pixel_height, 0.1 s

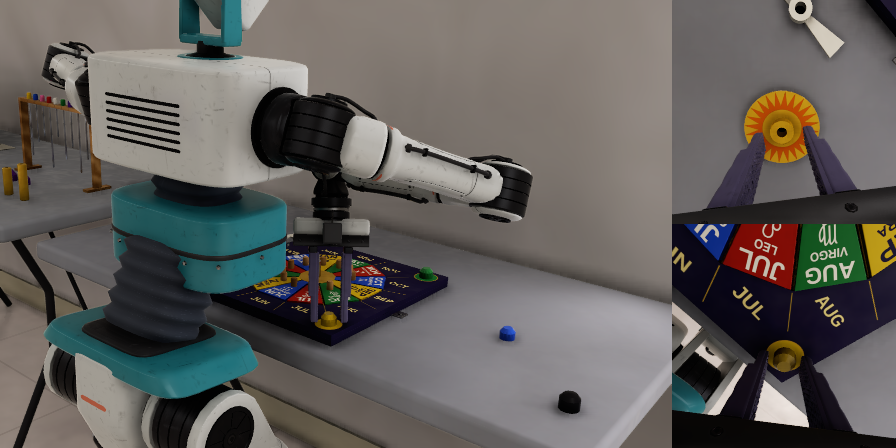R 8 535 1222, 1 95 -31, 100 1 6, 39. L -283 521 1720, 0 100 0, 24 0 -97, 48. Base. Camera 573, 1 29 96, 100 -4 0

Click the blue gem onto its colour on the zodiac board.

R329309048500500500500 L205218052 B500500500
